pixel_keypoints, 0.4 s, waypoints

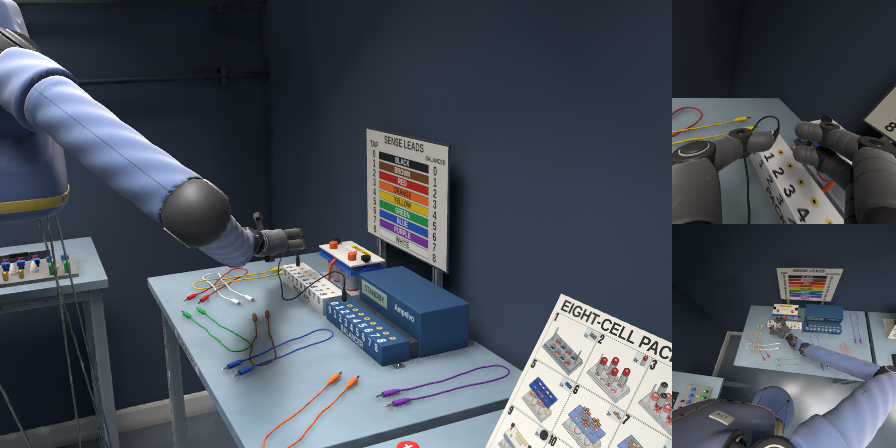R -139 58 1985, 33 4 94, 92 -26 -31, 22, tips 0 -23 158, 15 22 160, -15 22 160. Base. Camera 690, -2 -97 -25

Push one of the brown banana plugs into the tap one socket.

R431497479441529473450516481i500500500m500500500 B500501500
